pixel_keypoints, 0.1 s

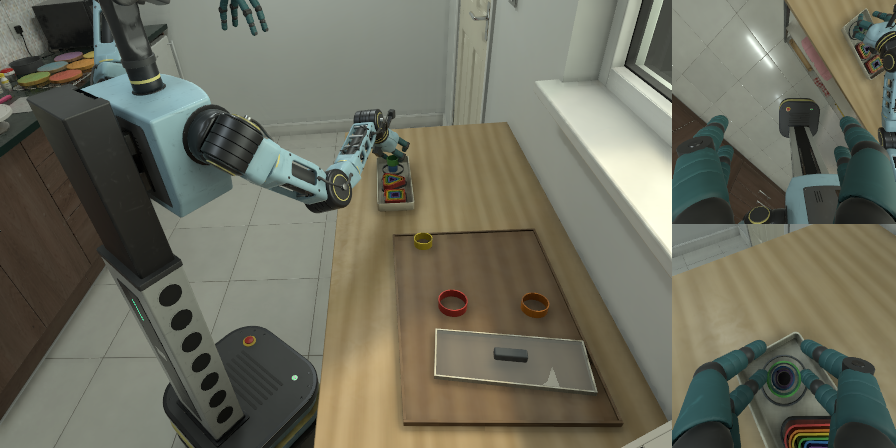R 186 -226 1447, 43 25 87, 83 27 -49, 34, tips 19 -26 131, 19 25 131, -19 25 131, -19 -25 132. L -250 -539 1242, 10 79 60, 73 35 -59, 112, tips 19 66 131, 19 -66 131, -19 -66 131, -19 66 131. Base. Camera 775, -10 -79 -60

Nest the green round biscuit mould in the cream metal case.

R544373504551394502564398505t500500500i500500500m500497499r500503499 L397137500 B500500500
